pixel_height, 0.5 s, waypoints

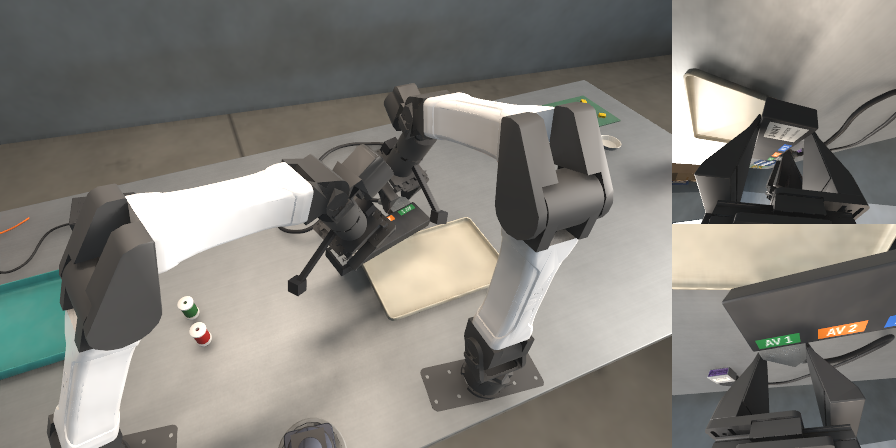R 129 566 536, -21 94 27, -82 -2 -57, 49. L 19 562 400, 29 88 37, -66 -10 75, 58. Camera 641, 0 76 65, 100 0 0

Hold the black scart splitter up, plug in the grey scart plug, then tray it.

R396204075499499499490 L346254080500500500488
